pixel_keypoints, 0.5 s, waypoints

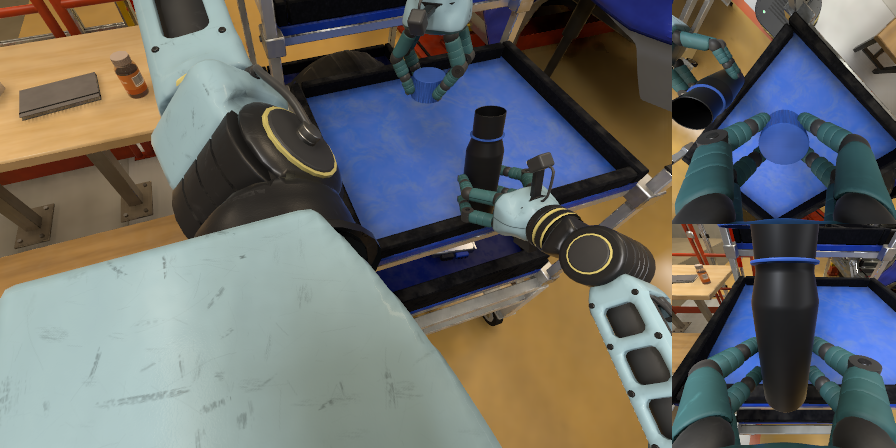R 235 -62 571, -27 -46 84, 95 -28 15, 45, tips 19 -30 130, 19 32 131, -19 32 131, -19 -29 131. L 141 -216 537, 7 65 75, -87 -33 37, 26, tips 19 21 130, 19 -21 130, -19 -20 130, -19 20 130. Camera 1524, 0 -54 -84

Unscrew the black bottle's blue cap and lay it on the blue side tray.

R699491501630447503656436499t500533487i500451474m500451474r500546475 L571309755552383721567392742t498471486i503544470m504543471r504458472
